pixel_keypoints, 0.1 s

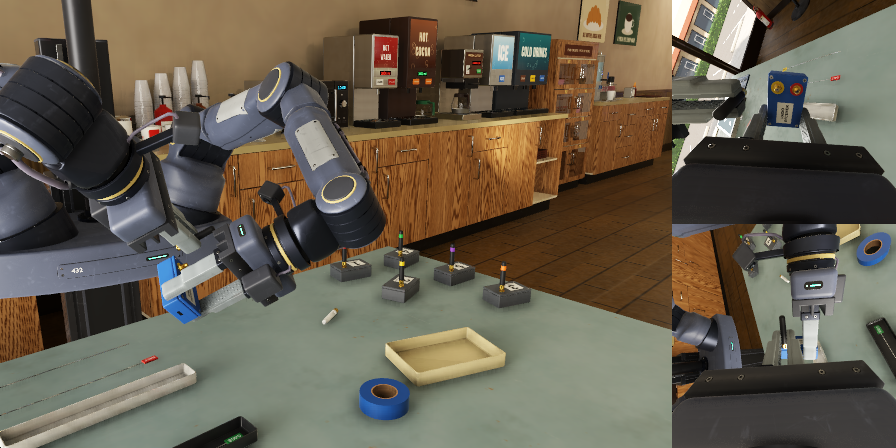R -173 15 643, 31 49 81, 36 73 -58, 8. L -179 90 660, -88 47 5, 35 58 74, 44. Camera 386, 0 -97 -26

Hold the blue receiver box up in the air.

R286432499349508496352527502 L437542500361627495337595505
